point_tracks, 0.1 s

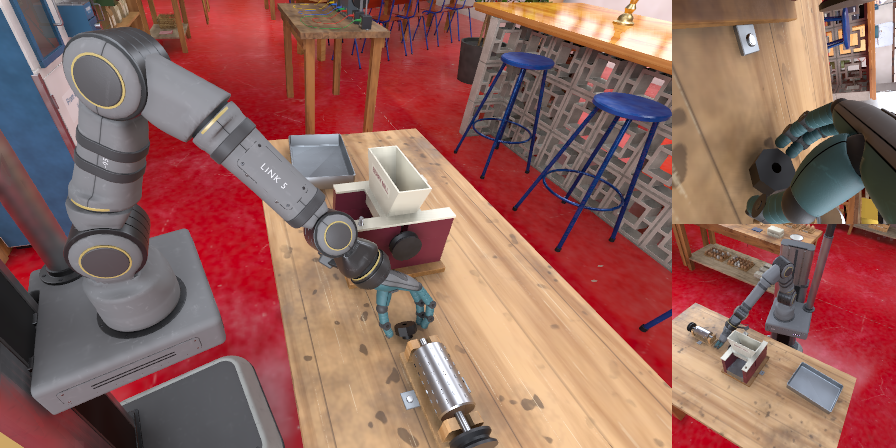R 115 168 577, 16 97 21, 93 -22 31, 48, tips 12 9 104, 18 70 106, 3 70 105. Camera 516, 4 -77 -64
0: (395.6, 256.1, 0.552)
1: (386.3, 331.2, 0.566)
2: (421.8, 318.6, 0.587)
3: (0.012, 0.009, 0.104)
4: (0.018, 0.070, 0.106)
5: (0.003, 0.070, 0.105)

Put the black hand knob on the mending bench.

0: (395.6, 256.0, 0.552)
1: (387.9, 330.5, 0.567)
2: (420.3, 319.0, 0.586)
3: (0.012, 0.015, 0.104)
4: (0.018, 0.066, 0.106)
5: (0.003, 0.065, 0.105)
